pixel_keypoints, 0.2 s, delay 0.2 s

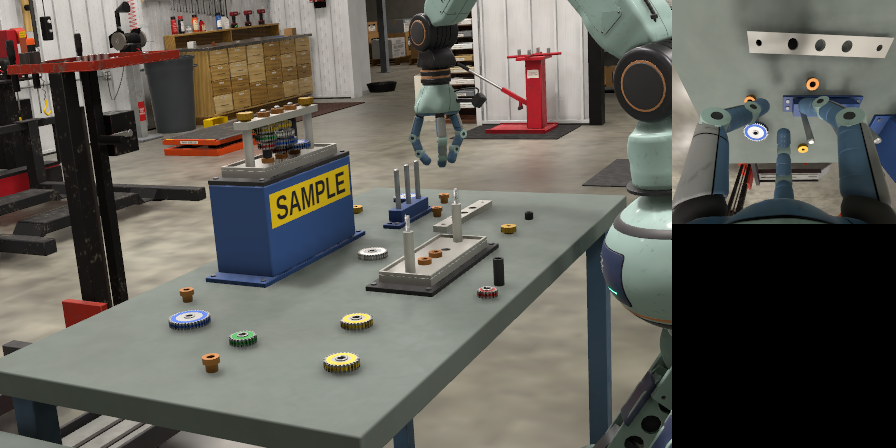R 210 -133 1900, 8 97 22, -86 17 -48, 40, tips 0 -28 147, 24 14 146, -24 14 147. Base. Camera 438, -8 -97 -23

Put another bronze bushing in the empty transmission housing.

R601335537617416538591423538i500501500m500500500 B500500500
